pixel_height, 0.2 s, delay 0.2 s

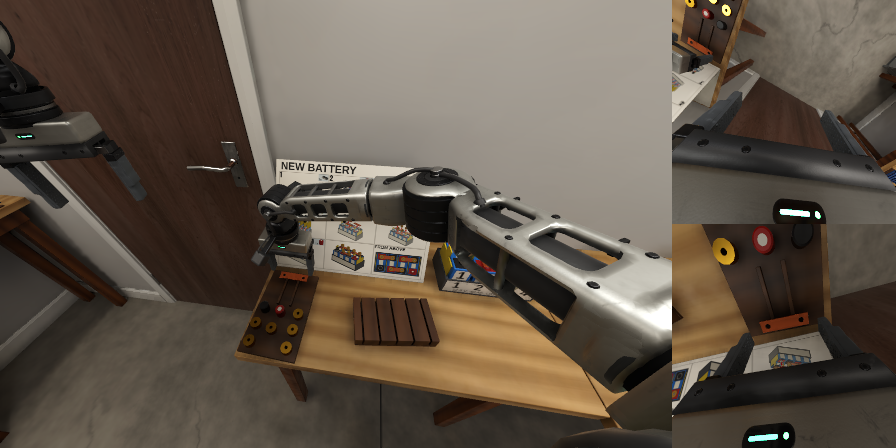R -115 478 355, 0 100 0, -98 0 18, 90. L -393 214 305, 0 100 0, -98 0 -17, 110. Base. Camera 536, 0 67 74, 100 0 0

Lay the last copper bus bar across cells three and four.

R292269047500501500500 L097195322 B500500500
